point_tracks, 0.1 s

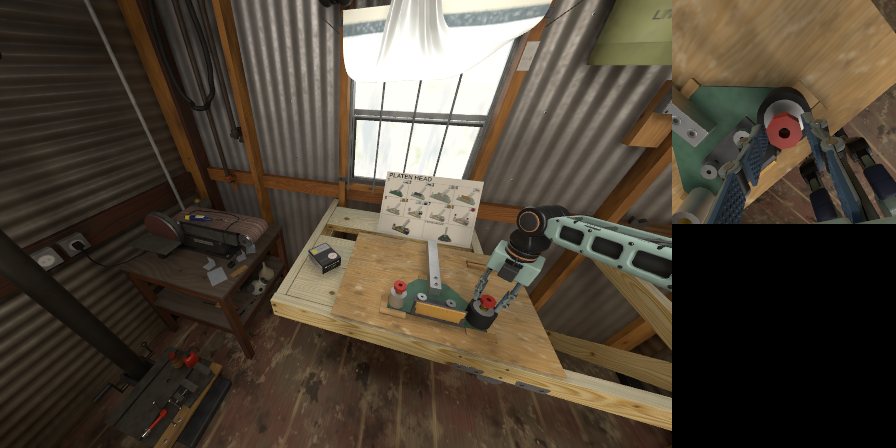R 445 218 651, 0 80 59, 69 43 -58, 45. Base. Camera 688, 0 -81 -58
0: (507.3, 269.9, 0.580)
1: (476.4, 291.2, 0.670)
2: (500.7, 305.3, 0.632)
base: (0.000, 0.000, 0.000)

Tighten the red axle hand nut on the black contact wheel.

0: (507.3, 269.9, 0.580)
1: (480.0, 293.2, 0.664)
2: (496.8, 303.0, 0.638)
